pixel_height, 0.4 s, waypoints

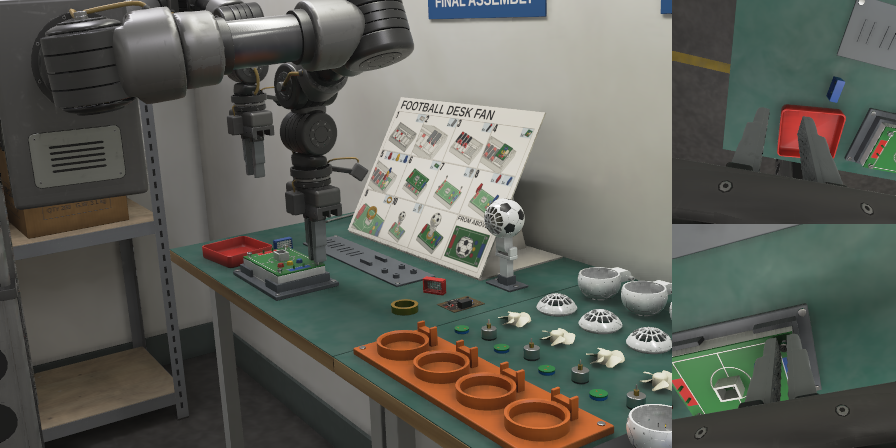R -58 413 1383, 0 100 0, 50 0 -87, 8. L -182 317 1669, 0 100 0, 50 0 -87, 29. Base. Camera 469, -2 25 97, 100 6 0

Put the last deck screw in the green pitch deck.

R316255051500500500510 L254169151 B500500500
